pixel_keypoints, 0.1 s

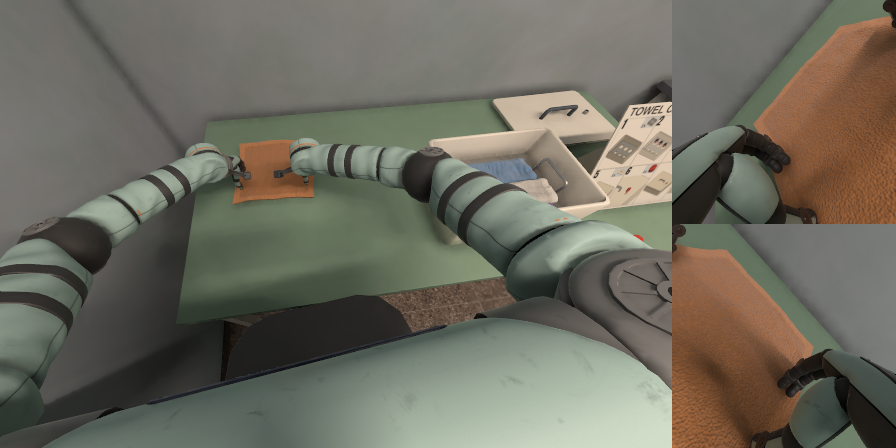R -97 -161 765, -2 46 89, -11 -88 46, 50, tips 13 8 104, 18 70 105, 4 71 105. L -300 -144 752, -2 47 88, 10 88 -47, 49, tips 13 -8 104, 18 -70 105, 4 -71 105. Base. Camera 1403, 2 -46 -89

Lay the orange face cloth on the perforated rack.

R465384503470439499469411505t500500500i500501500m500500500 L391389502404446499406417504t500500500i500500500m500500500 B500500500
